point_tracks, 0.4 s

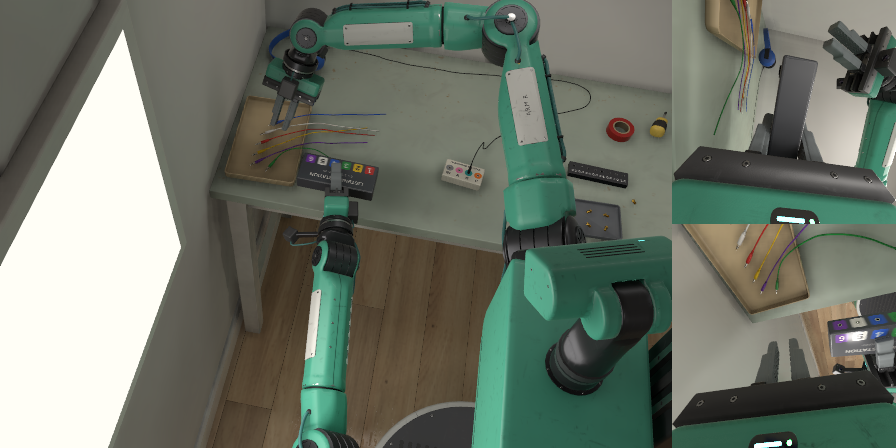R -115 -213 1488, -32 75 58, 91 41 -2, 15. L 0 -103 1494, 0 -84 54, 4 -54 -84, 30. Camera 1314, 4 -54 -84
0: (296.3, 70.1, 1.419)
1: (272.1, 117.2, 1.489)
2: (287.3, 124.0, 1.488)
10: (334.6, 221.6, 1.428)
11: (335.3, 166.1, 1.473)
12: (334.4, 180.6, 1.515)

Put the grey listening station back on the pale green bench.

0: (307.1, 81.1, 1.375)
1: (288.4, 130.2, 1.452)
2: (304.3, 128.9, 1.465)
10: (334.6, 221.5, 1.428)
11: (335.0, 170.4, 1.485)
12: (334.6, 176.3, 1.502)
